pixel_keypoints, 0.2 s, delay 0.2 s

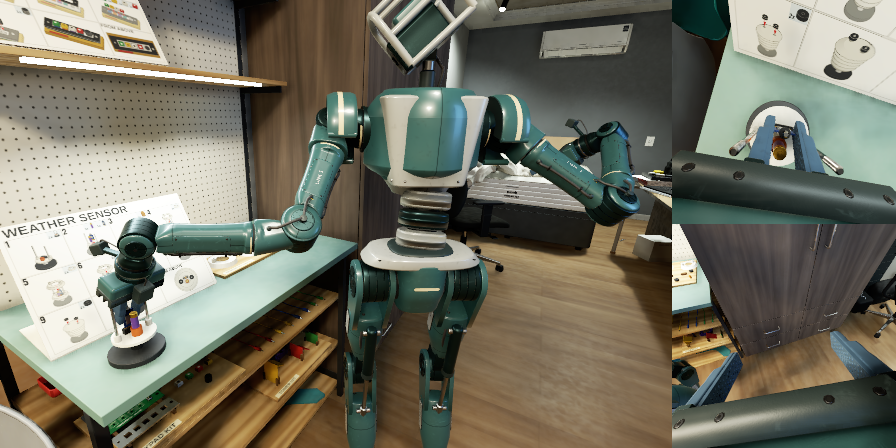R 699 -200 1166, -52 29 80, 69 -41 60, 110. L -444 192 726, -39 79 46, 47 -26 84, 23. Base. Camera 504, 1 -95 -31

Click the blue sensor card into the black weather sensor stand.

R740387500 L299568499297626486287634513 B500500500
